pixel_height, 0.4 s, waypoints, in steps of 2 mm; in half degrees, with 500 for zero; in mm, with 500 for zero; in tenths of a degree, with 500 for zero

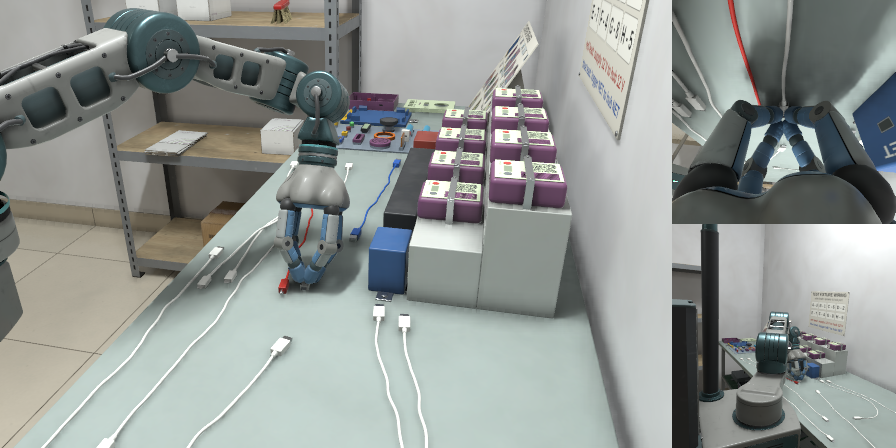R -49 449 767, -11 90 -41, 64 -26 -73, 4, tips 0 -15 157, 14 0 158, 0 8 158, -11 0 158. Base. Camera 1276, 0 44 90, 100 1 0

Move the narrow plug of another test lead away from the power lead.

R305267417500500500496t500507497i487500493m500486492r513500493
